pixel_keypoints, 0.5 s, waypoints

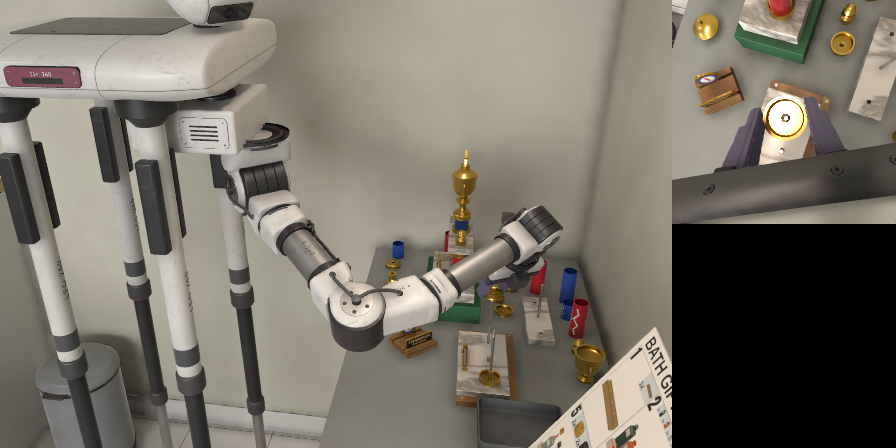R 322 132 1301, -15 55 82, 94 -16 29, 41. Base. Camera 856, -3 -90 -44

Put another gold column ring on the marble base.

R673598525641642525664634522 B499500500
